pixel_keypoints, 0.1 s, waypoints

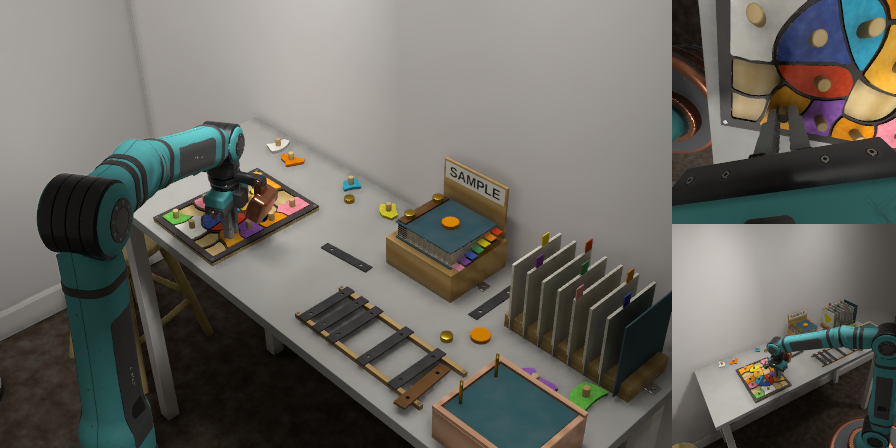R -231 14 2023, 3 81 58, 39 -54 74, 13. Base. Camera 1212, -4 -81 -58

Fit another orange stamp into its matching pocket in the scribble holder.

R389440500390516497400499502 B500500500
